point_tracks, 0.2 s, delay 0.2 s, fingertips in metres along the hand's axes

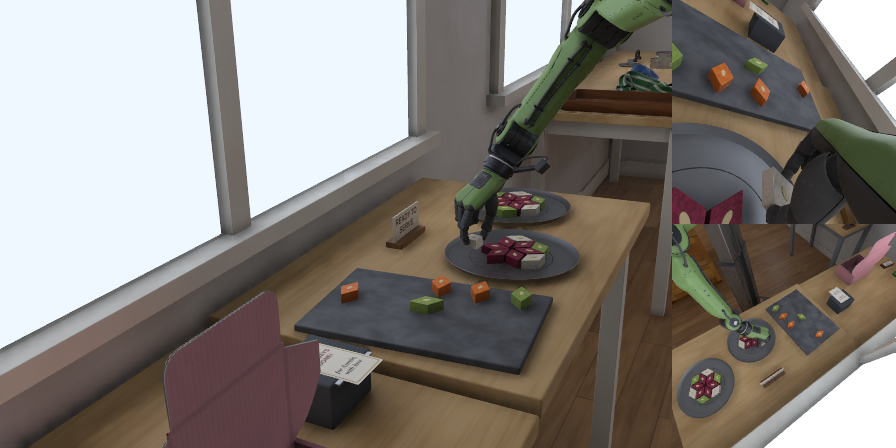R 292 26 1541, 0 90 43, -86 22 -45, 15, tips 15 27 124, 15 70 125, 6 44 66, -10 42 59. Base. Camera 622, -5 -94 -34
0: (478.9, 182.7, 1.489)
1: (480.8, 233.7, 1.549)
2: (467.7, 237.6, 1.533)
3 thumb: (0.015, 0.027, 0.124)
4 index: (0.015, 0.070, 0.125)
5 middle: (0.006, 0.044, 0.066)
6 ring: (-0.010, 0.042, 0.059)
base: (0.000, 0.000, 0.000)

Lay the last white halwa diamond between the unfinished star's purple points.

0: (483.9, 195.9, 1.485)
1: (478.0, 244.3, 1.552)
2: (470.4, 246.5, 1.543)
3 thumb: (0.016, 0.031, 0.124)
4 index: (0.015, 0.065, 0.124)
6 ring: (-0.010, 0.041, 0.060)
